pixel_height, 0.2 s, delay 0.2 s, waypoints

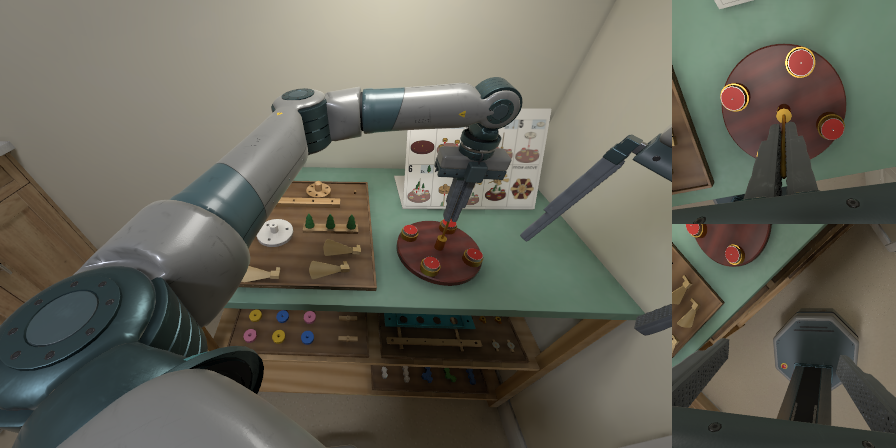R 291 257 192, -25 96 8, 60 22 -77, 128. L 275 430 491, 0 100 0, 100 0 -9, 6. Base. Head 40 43. Camera 567, 0 68 73, 100 0 0

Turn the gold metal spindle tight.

R586271309500500500500 L450214135500616500494 B500500500
